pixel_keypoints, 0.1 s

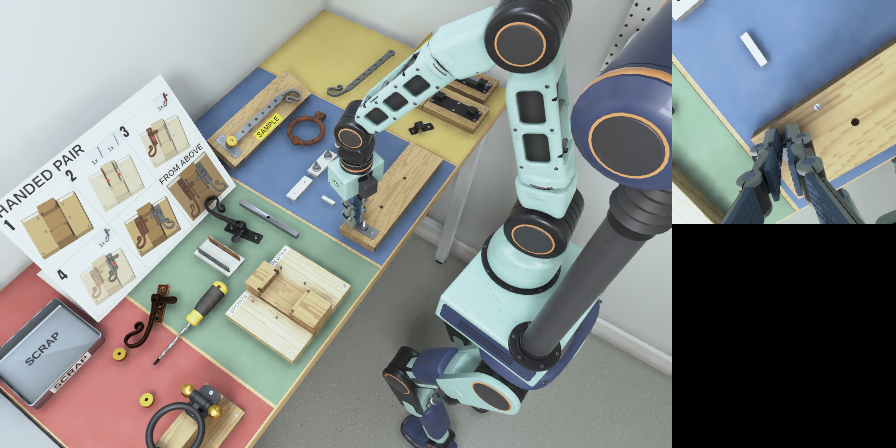R 39 -16 1213, 1 56 83, 82 -48 32, 7. Base. Camera 1045, -1 -55 -83

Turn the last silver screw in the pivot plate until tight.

R519436500514488503522486498 B500500500
